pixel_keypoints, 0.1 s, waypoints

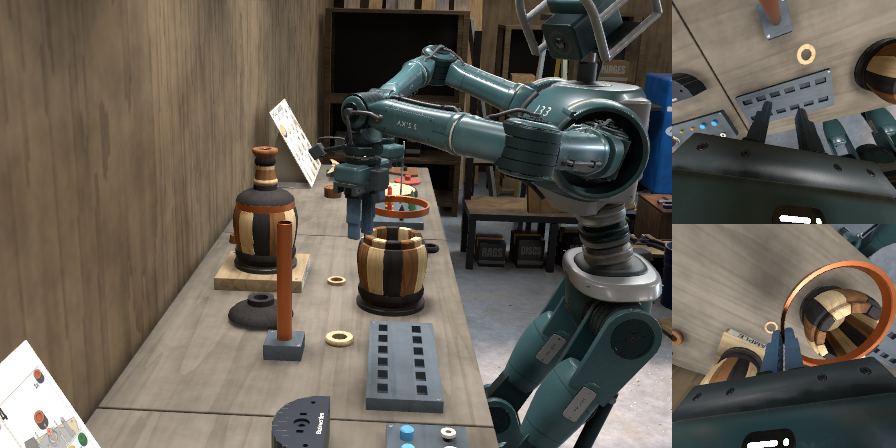R 96 -66 1771, -2 96 27, 64 22 -74, 5. L 43 10 1368, -2 96 27, 56 -22 80, 34. Base. Camera 634, 2 -96 -27

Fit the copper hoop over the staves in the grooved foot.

R543383475538461475543464476 L525407500 B500500500
